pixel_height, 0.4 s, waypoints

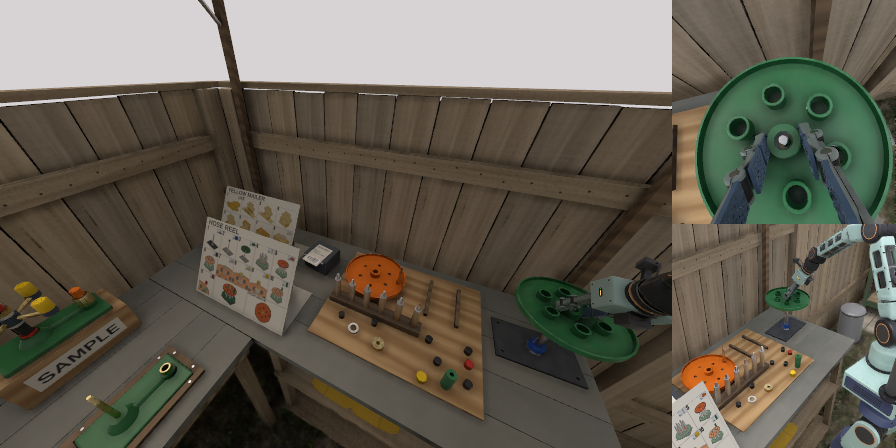R 618 509 350, 20 86 47, 91 1 -41, 39. Base. Camera 727, 0 57 82, 100 0 0

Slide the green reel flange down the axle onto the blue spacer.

R553330115500500500490 B500500500
